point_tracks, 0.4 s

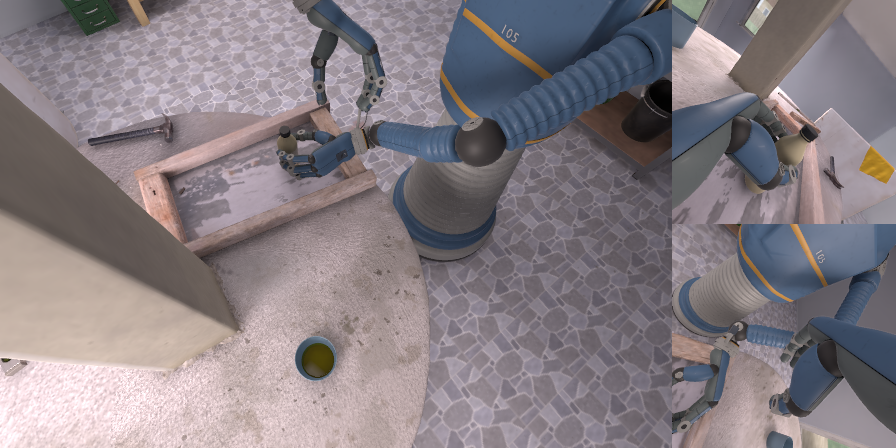R 18 -326 896, -11 82 56, 99 3 14, 80, tips 26 22 198, 37 128 200, 7 128 199, -22 129 194. L -158 -262 1186, -88 -24 41, 41 -82 40, 57, tips 28 -31 198, 37 -114 200, 7 -115 200, -22 -110 193. Camera 1100, -1 -42 -91
0: (347.8, 44.4, 0.829)
1: (322.5, 94.6, 0.889)
2: (360.9, 97.8, 0.903)
3: (0.026, 0.022, 0.198)
4: (0.037, 0.128, 0.200)
5: (0.007, 0.128, 0.199)
6: (-0.022, 0.129, 0.194)
10: (318.9, 151.5, 1.137)
11: (293.7, 137.7, 1.202)
12: (283.1, 154.3, 1.171)
13: (0.028, -0.031, 0.198)
14: (0.037, -0.114, 0.200)
15: (0.007, -0.115, 0.200)
16: (-0.022, -0.110, 0.193)

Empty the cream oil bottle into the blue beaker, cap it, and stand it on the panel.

0: (347.6, 44.3, 0.829)
1: (322.3, 94.4, 0.890)
2: (360.7, 97.6, 0.904)
10: (318.6, 151.5, 1.139)
11: (292.6, 139.4, 1.201)
12: (284.1, 152.9, 1.176)
13: (0.028, -0.061, 0.191)
14: (0.037, -0.096, 0.196)
15: (0.007, -0.106, 0.197)
16: (-0.022, -0.107, 0.193)
